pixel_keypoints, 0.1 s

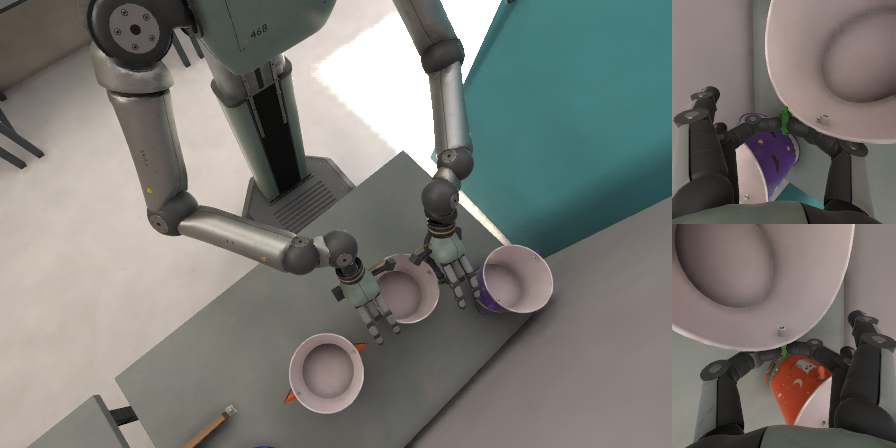R 86 207 890, 35 68 65, 39 53 -76, 4, tips 0 -12 129, 23 78 145, 0 10 131, -23 78 145. L 262 139 894, 19 84 51, -49 -37 79, 4, tips 0 12 129, 23 -78 145, 0 -10 131, -23 -78 145. Base. Camera 1029, -1 -34 -94

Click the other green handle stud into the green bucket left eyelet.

R522581502535620499539628505t500522483i500501500m500466465r500500500 L601526499601584496606589502t500478482i500500500m500533468r500500500 B500500500
